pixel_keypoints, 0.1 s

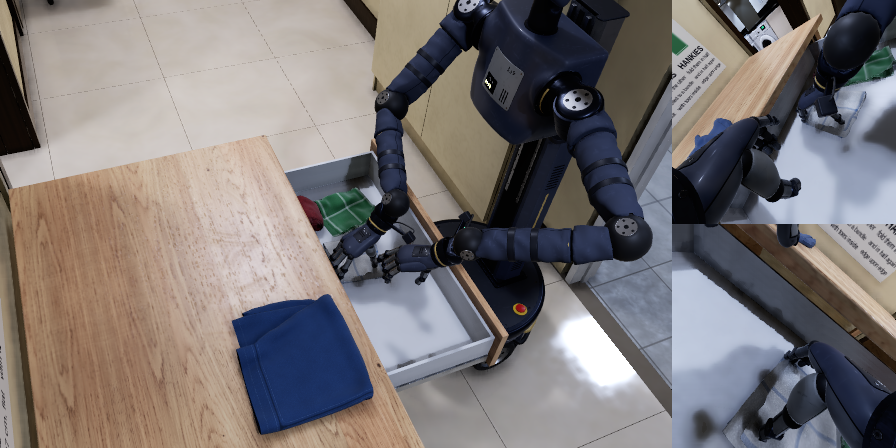R 52 127 1756, -9 73 68, -87 27 -40, 96, tips 15 -14 122, 21 104 125, 4 107 126, -13 107 122, -28 105 102. L 167 125 1580, -15 64 75, 94 32 -9, 75, tips 15 -13 124, 24 -124 115, 4 -81 125, -13 -81 122, -27 -83 109. Base. Camera 2046, 6 -67 -74

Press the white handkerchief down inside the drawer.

R521522499535560499498579499t500503501i500503499m500500499r500500500l500500500 L579529500t500500500i500500500m500500500r500500500l500500500 B500500500
